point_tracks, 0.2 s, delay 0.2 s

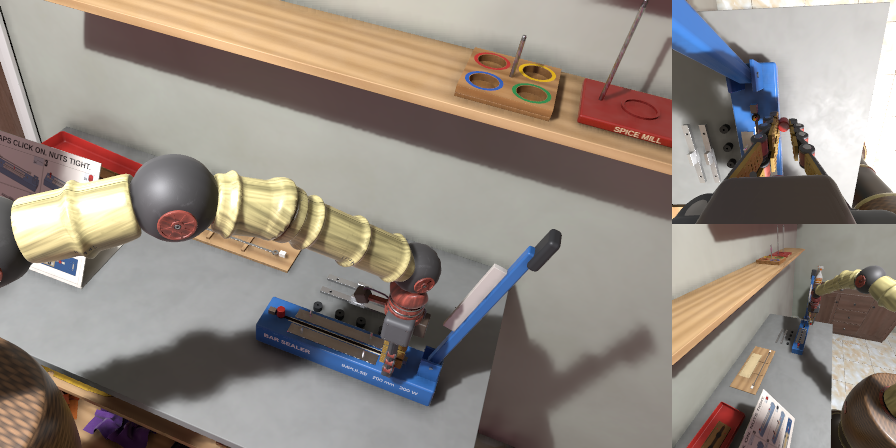R 106 273 1140, -9 73 68, -36 61 -70, 16. Base. Camera 1081, 9 -73 -68
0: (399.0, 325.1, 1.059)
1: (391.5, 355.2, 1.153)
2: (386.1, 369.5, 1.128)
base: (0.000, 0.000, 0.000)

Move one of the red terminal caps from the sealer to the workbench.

0: (387.0, 366.2, 1.077)
1: (379.5, 394.3, 1.168)
2: (375.2, 405.9, 1.148)
